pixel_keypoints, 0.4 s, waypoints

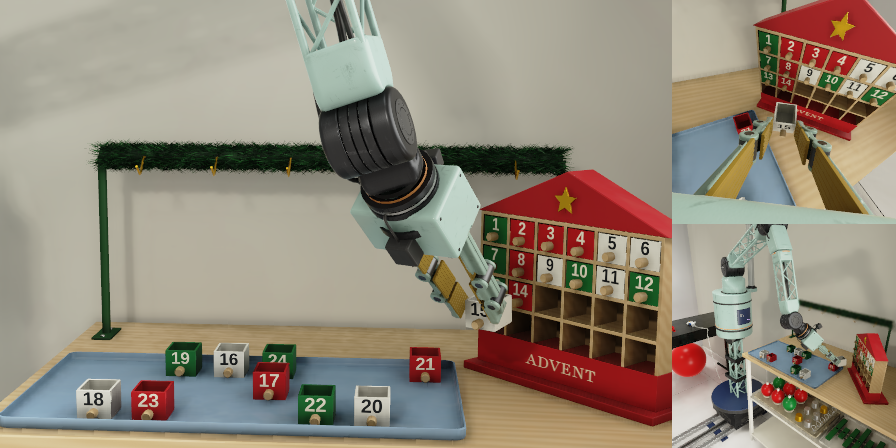R 180 101 1368, 43 59 68, 81 9 -58, 43. Base. Camera 448, 1 -99 -15

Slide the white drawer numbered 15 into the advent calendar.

R625532537656602527685612524 B500500500
